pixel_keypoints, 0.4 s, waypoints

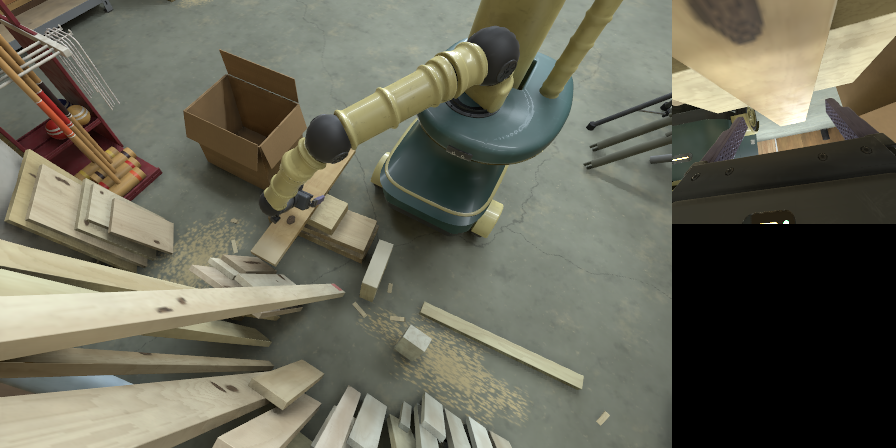R -101 -110 1158, 34 -23 91, -88 -42 22, 110. Camera 1112, 0 -50 -87

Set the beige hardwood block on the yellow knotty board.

R459451438490462451455438448
